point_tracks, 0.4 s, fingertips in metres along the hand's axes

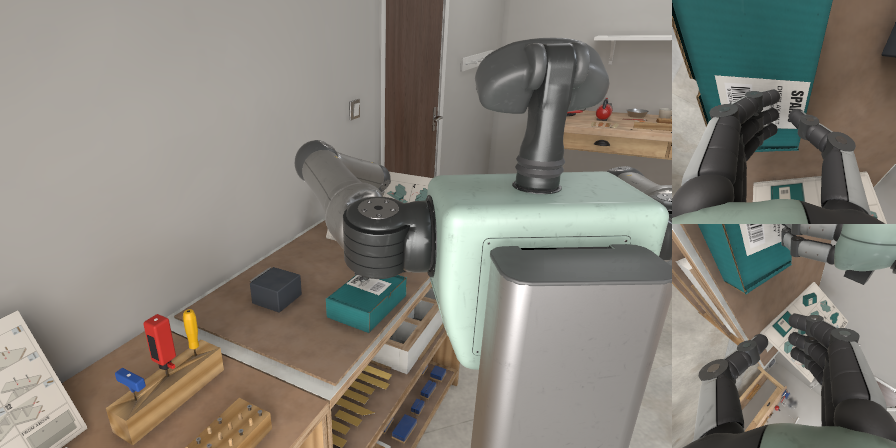R 244 67 1397, -33 22 92, -59 -81 -2, 23, tips 0 -28 144, 23 14 146, 0 13 146, -23 14 147. L 79 146 1459, -7 89 46, -83 -31 46, 12, tips 0 16 145, 23 -14 147, 0 -14 147, -23 -14 147. Base. Camera 1654, -3 -92 -40
0: (441.0, 238.1, 1.287)
1: (423.2, 251.8, 1.398)
2: (414.5, 239.9, 1.396)
3 thumb: (0.000, -0.028, 0.144)
4 index: (0.023, 0.014, 0.146)
5 middle: (0.000, 0.013, 0.146)
6 ring: (-0.023, 0.014, 0.147)
10: (365.1, 236.5, 1.404)
11: (356.6, 269.2, 1.466)
12: (365.5, 272.9, 1.452)
13 thumb: (0.000, 0.016, 0.145)
14 index: (0.023, -0.014, 0.147)
15 middle: (0.000, -0.014, 0.147)
16 ring: (-0.023, -0.014, 0.147)
base: (0.000, 0.000, 0.000)

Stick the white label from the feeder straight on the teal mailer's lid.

0: (441.2, 238.2, 1.287)
1: (423.4, 252.1, 1.398)
2: (414.6, 240.0, 1.397)
4 index: (0.023, 0.015, 0.146)
10: (370.7, 242.4, 1.401)
11: (361.8, 274.9, 1.463)
12: (371.0, 278.8, 1.448)
15 middle: (0.000, -0.014, 0.146)
16 ring: (-0.023, -0.014, 0.146)
